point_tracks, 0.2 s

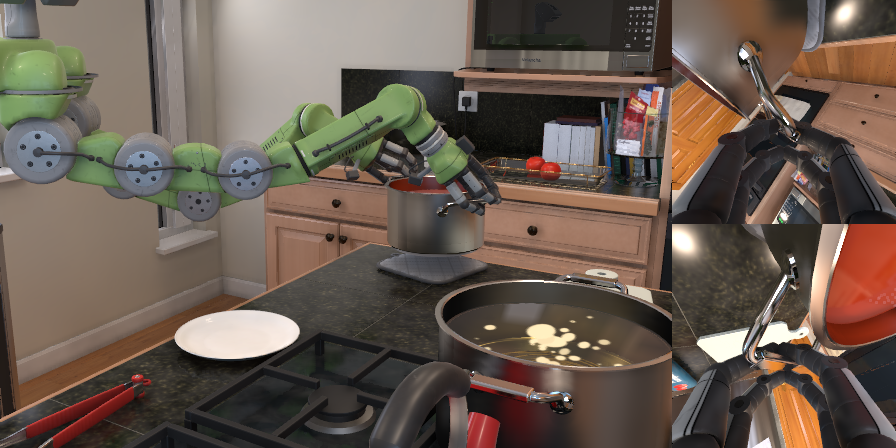R 290 -42 1428, 68 69 25, 22 -51 83, 0, tips 18 -11 143, 18 1 143, -18 5 146, -18 -4 146. L 168 -113 1703, 87 46 17, -36 36 86, 0, tips 19 5 145, 18 -6 146, -18 -5 146, -18 5 146. Camera 484, 0 -97 -25
0: (446.0, 156.8, 1.398)
1: (486.4, 203.8, 1.419)
2: (486.8, 198.6, 1.436)
3: (0.018, -0.011, 0.143)
4: (0.018, 0.001, 0.143)
5: (-0.018, 0.005, 0.146)
6: (-0.018, -0.004, 0.146)
10: (363.0, 148.4, 1.682)
11: (406.5, 175.4, 1.711)
12: (410.4, 171.7, 1.694)
13: (0.019, 0.005, 0.145)
14: (0.018, -0.006, 0.146)
15: (-0.018, -0.005, 0.146)
16: (-0.018, 0.005, 0.146)

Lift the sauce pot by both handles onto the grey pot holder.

0: (443.2, 155.8, 1.394)
1: (483.9, 203.0, 1.415)
2: (484.5, 197.9, 1.431)
3: (0.018, 0.005, 0.135)
4: (0.018, -0.024, 0.127)
5: (-0.018, -0.029, 0.124)
6: (-0.018, 0.028, 0.124)
10: (360.1, 148.1, 1.680)
11: (403.7, 175.1, 1.709)
12: (407.7, 171.3, 1.692)
13: (0.018, -0.015, 0.133)
14: (0.018, 0.024, 0.126)
15: (-0.018, 0.026, 0.126)
16: (-0.018, -0.026, 0.126)
